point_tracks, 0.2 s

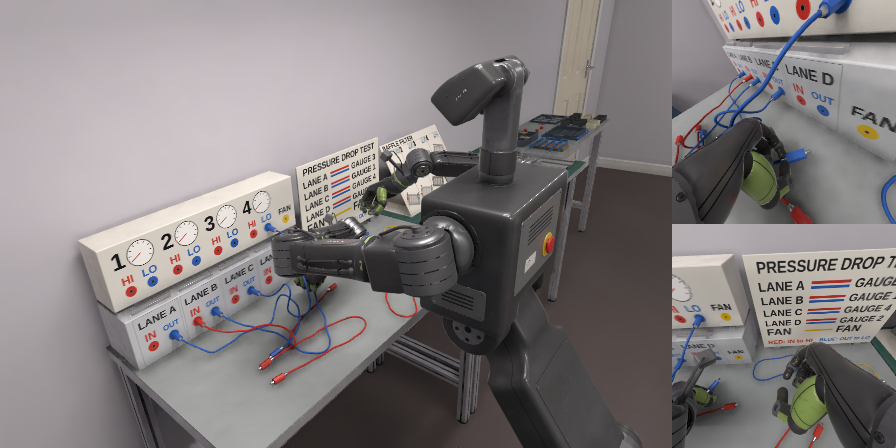R 92 -25 1367, -42 91 3, -48 -24 84, 4, tips 18 33 106, 18 61 108, 6 43 74, -10 40 67, -21 39 60. L -74 182 1321, -8 75 66, 90 -23 38, 0, tips 17 -36 106, 19 -54 108, 6 -43 65, -10 -41 58, -21 -41 52. Base. Camera 738, -6 -91 -42
0: (382.5, 178.2, 1.364)
1: (367.9, 215.5, 1.357)
2: (363.6, 213.7, 1.377)
3: (0.018, 0.033, 0.106)
4: (0.018, 0.061, 0.108)
5: (0.006, 0.043, 0.074)
6: (-0.010, 0.040, 0.067)
7: (-0.021, 0.039, 0.060)
10: (311.5, 256.8, 1.242)
11: (312.7, 284.9, 1.325)
12: (306.4, 286.9, 1.317)
13: (0.017, -0.036, 0.106)
14: (0.019, -0.054, 0.108)
15: (0.006, -0.043, 0.065)
16: (-0.010, -0.041, 0.058)
17: (-0.021, -0.041, 0.052)
base: (0.000, 0.000, 0.000)

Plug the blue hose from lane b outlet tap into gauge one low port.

0: (382.4, 178.1, 1.364)
1: (367.9, 215.5, 1.357)
2: (363.6, 213.7, 1.377)
3: (0.018, 0.033, 0.107)
6: (-0.010, 0.041, 0.066)
10: (312.7, 256.4, 1.241)
11: (313.9, 284.5, 1.323)
12: (307.6, 286.5, 1.316)
13: (0.018, -0.042, 0.103)
14: (0.020, -0.048, 0.105)
15: (0.006, -0.044, 0.063)
16: (-0.010, -0.041, 0.056)
